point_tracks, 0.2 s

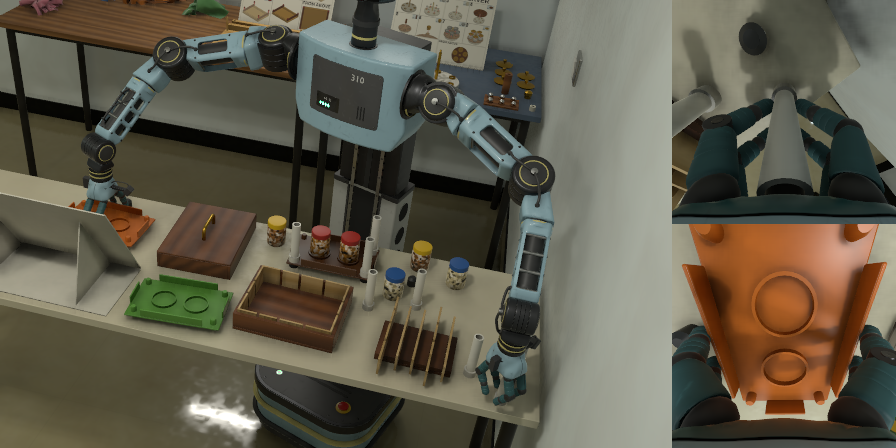R -632 -14 2078, -9 82 56, -27 52 -81, 112, tips 19 -79 123, 19 81 122, -19 81 122, -19 -79 123. L 354 368 1662, -9 82 56, 56 51 -65, 19, tips 19 18 130, 19 -17 130, -19 -17 129, -19 17 129. Base. Camera 1247, 9 -82 -56
0: (100.8, 180.7, 2.010)
1: (116.5, 205.9, 2.131)
2: (91.5, 230.8, 2.025)
3: (0.019, -0.079, 0.123)
4: (0.019, 0.081, 0.122)
5: (-0.019, 0.081, 0.122)
6: (-0.019, -0.079, 0.123)
10: (508.5, 351.3, 1.595)
11: (502.7, 396.8, 1.650)
12: (490.4, 385.3, 1.675)
13: (0.019, 0.018, 0.130)
14: (0.019, -0.017, 0.130)
15: (-0.019, -0.017, 0.129)
16: (-0.019, 0.017, 0.129)
base: (0.000, 0.000, 0.000)

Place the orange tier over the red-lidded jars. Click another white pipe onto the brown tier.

0: (101.0, 181.6, 2.012)
1: (116.7, 206.8, 2.133)
2: (91.8, 231.6, 2.027)
3: (0.019, -0.068, 0.128)
4: (0.019, 0.069, 0.127)
5: (-0.019, 0.070, 0.127)
6: (-0.019, -0.070, 0.127)
10: (508.2, 351.9, 1.596)
11: (502.4, 397.3, 1.651)
12: (490.4, 386.1, 1.676)
13: (0.019, 0.018, 0.131)
14: (0.019, -0.018, 0.131)
15: (-0.019, -0.016, 0.131)
16: (-0.019, 0.016, 0.131)
